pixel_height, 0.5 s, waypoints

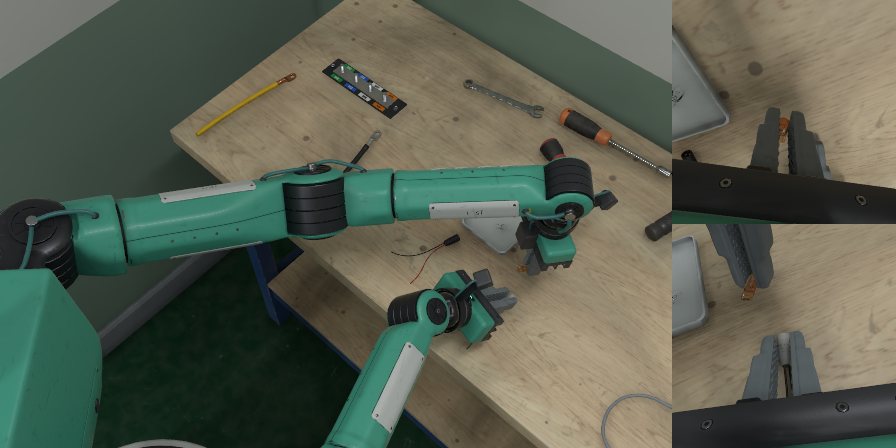R 182 1207 636, 72 57 41, 50 0 -87, 11. L 230 1177 682, -12 99 -2, 17 0 -98, 9. Camera 1225, -7 83 55, 100 8 0

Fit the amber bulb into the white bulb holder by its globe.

R504298018500500500489 L531279028500464500491
